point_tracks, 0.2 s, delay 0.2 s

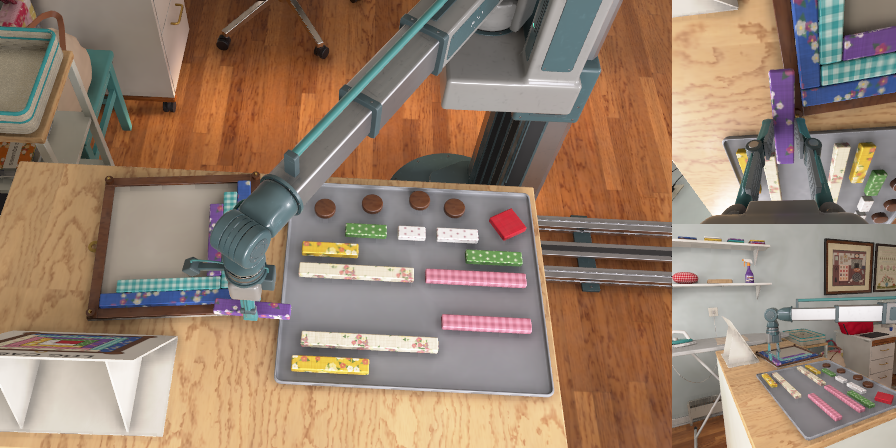R -151 145 1271, -3 54 84, 7 -84 54, 27. Camera 1220, 3 -54 -84
0: (245.4, 271.6, 1.170)
1: (249.0, 315.2, 1.259)
2: (252.6, 291.9, 1.284)

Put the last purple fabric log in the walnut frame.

0: (185.7, 241.4, 1.203)
1: (194.6, 284.0, 1.294)
2: (196.6, 266.3, 1.314)
